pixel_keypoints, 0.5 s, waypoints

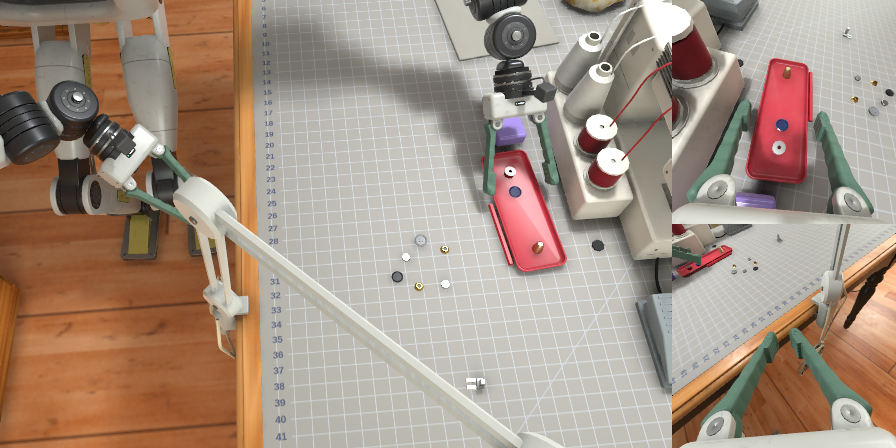R -236 -25 1028, 73 61 31, -49 78 -39, 19. L 329 -75 1081, 15 96 23, -98 17 -8, 100. Camera 979, 0 -44 -90

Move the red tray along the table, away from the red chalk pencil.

R303409500368463500354490500 L674344514648451514711435514
